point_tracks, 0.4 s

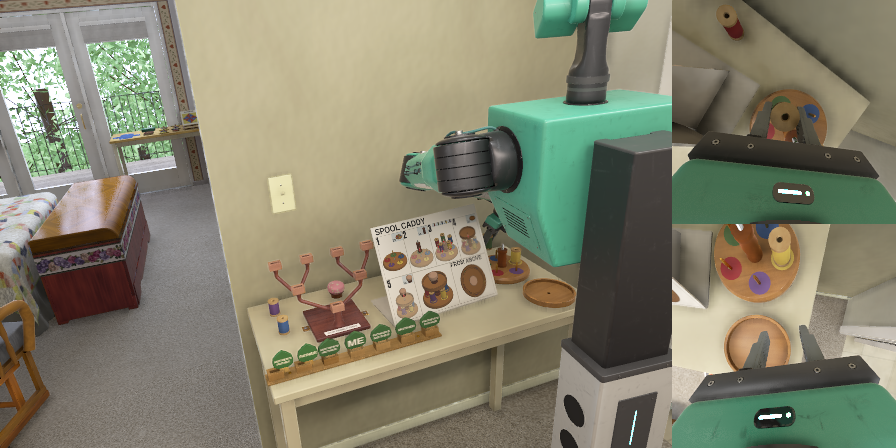R 708 97 1545, -18 73 67, 78 -31 54, 44. L 522 57 1661, -21 74 64, 72 -32 62, 35. Base. Camera 849, -9 -92 -38
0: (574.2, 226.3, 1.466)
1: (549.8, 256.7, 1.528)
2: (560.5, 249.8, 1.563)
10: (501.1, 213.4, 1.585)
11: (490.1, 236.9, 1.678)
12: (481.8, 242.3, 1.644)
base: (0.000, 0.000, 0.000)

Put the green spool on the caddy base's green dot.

0: (574.2, 226.3, 1.466)
1: (549.9, 256.7, 1.528)
2: (560.6, 249.8, 1.563)
10: (498.8, 218.4, 1.593)
11: (485.5, 243.2, 1.676)
12: (482.4, 245.3, 1.663)
